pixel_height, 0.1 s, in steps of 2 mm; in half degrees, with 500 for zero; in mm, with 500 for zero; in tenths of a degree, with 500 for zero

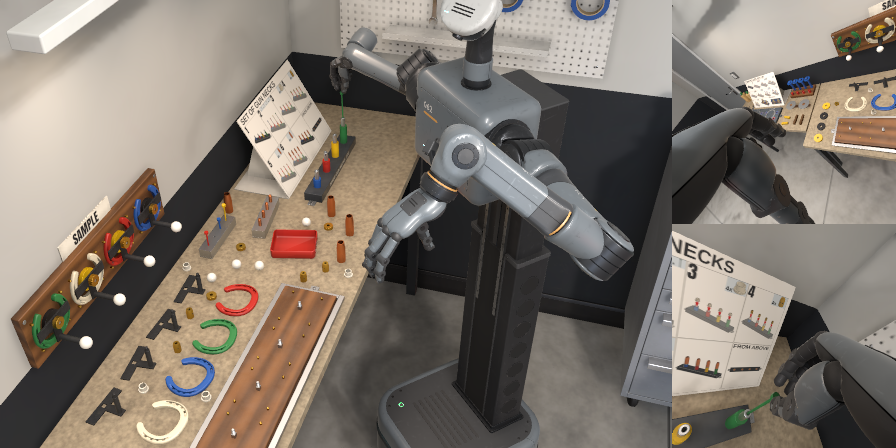R -21 1215 2232, 0 100 0, -53 0 85, 11, tips 17 34 123, 25 62 124, 6 60 124, -13 40 66. L 84 887 1016, 0 100 0, 89 0 45, 96, tips 17 13 122, 29 -106 123, 6 -107 125, -18 -107 121. Base. Camera 2318, -2 63 78, 100 3 0

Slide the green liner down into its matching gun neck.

R340086552500500500493t500504500i500497500m500495500r500500501 L399254715 B500500500
